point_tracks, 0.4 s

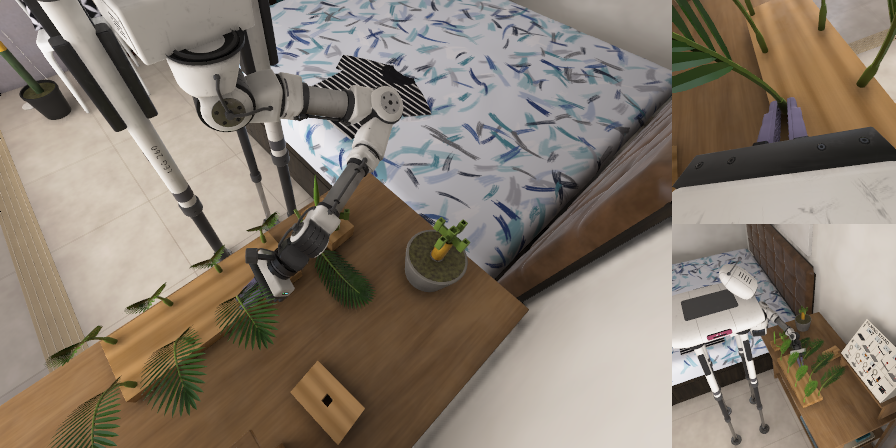R -212 178 712, -70 66 27, -52 -73 44, 11. Base. Camera 754, 2 -52 -85
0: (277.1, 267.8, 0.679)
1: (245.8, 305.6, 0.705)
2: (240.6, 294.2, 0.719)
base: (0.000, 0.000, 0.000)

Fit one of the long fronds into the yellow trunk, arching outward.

0: (276.2, 264.5, 0.663)
1: (243.3, 301.2, 0.691)
2: (239.8, 293.8, 0.700)
